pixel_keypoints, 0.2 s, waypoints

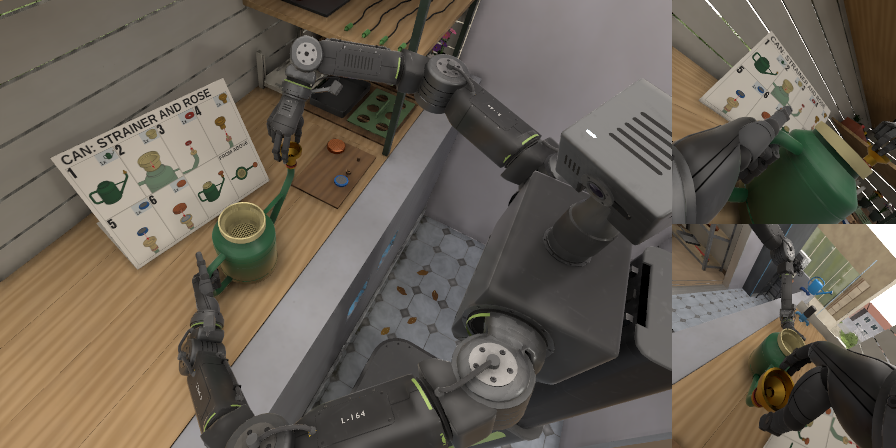R -105 -173 859, -9 58 81, -41 72 -56, 59, tips 12 3 104, 20 75 106, 5 75 105, -8 33 55, -18 33 50. L -239 88 822, 55 -66 52, 83 49 -25, 0, tips 57 -79 67, 19 -36 49, 4 -35 44, -10 -35 44, -24 -39 54. Base. Camera 834, 9 -58 -81

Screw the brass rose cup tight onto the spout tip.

R453321499460373498446401502t500501500i500500500m500499500r500500500l500500500 L350620500395561501388554501t497498500i500498498m500497499r500499498l500499499 B500500500
